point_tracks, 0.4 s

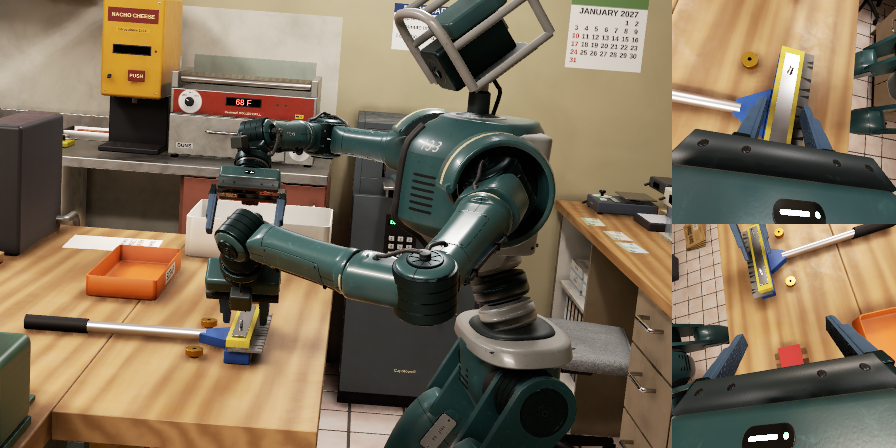R -168 8 1968, -9 85 -52, -100 -8 4, 110. L -145 146 1741, -4 62 78, 100 7 -1, 47. Base. Camera 518, 7 -98 -18
0: (250.4, 172.4, 2.030)
1: (277.8, 230.3, 1.965)
2: (206.2, 224.7, 1.970)
10: (242.1, 270.1, 1.647)
11: (265.2, 315.9, 1.741)
12: (223.2, 312.9, 1.741)
base: (0.000, 0.000, 0.000)

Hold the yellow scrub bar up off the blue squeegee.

0: (250.4, 172.5, 2.030)
1: (277.8, 230.3, 1.965)
2: (206.2, 224.7, 1.970)
10: (241.9, 274.3, 1.649)
11: (264.9, 319.8, 1.742)
12: (223.0, 316.9, 1.743)
